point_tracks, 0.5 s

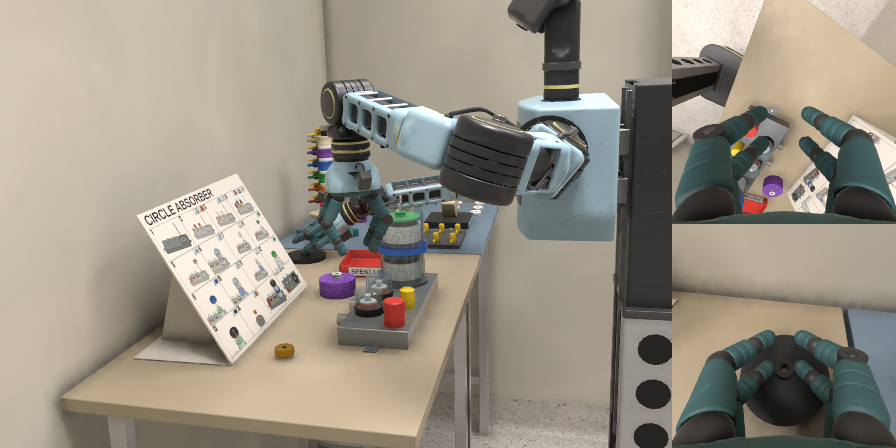R -86 52 1815, -82 52 24, 13 -23 96, 18, tips 19 -16 132, 19 18 131, -19 19 131, -19 -18 131. L 31 30 1107, 6 97 23, -98 10 -18, 33, tips 19 25 131, 19 -24 131, -19 -25 131, -19 25 131. Base. Camera 506, -5 -97 -23
0: (339.7, 218.7, 1.787)
1: (300.6, 244.8, 1.797)
2: (303.2, 241.0, 1.834)
3: (0.019, -0.016, 0.132)
4: (0.019, 0.018, 0.131)
5: (-0.019, 0.019, 0.131)
6: (-0.019, -0.018, 0.131)
10: (350.6, 166.7, 1.079)
11: (338.1, 243.4, 1.102)
12: (370.7, 239.9, 1.112)
13: (0.019, 0.025, 0.131)
14: (0.019, -0.024, 0.131)
15: (-0.019, -0.025, 0.131)
16: (-0.019, 0.025, 0.131)
base: (0.000, 0.000, 0.000)

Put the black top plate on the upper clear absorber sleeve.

0: (339.7, 218.6, 1.787)
1: (301.3, 243.9, 1.806)
2: (302.6, 241.8, 1.825)
3: (0.019, -0.005, 0.131)
4: (0.019, 0.009, 0.131)
6: (-0.019, -0.018, 0.130)
10: (350.7, 166.7, 1.079)
11: (338.0, 243.4, 1.102)
12: (370.8, 239.9, 1.112)
13: (0.019, 0.026, 0.131)
16: (-0.019, 0.024, 0.131)
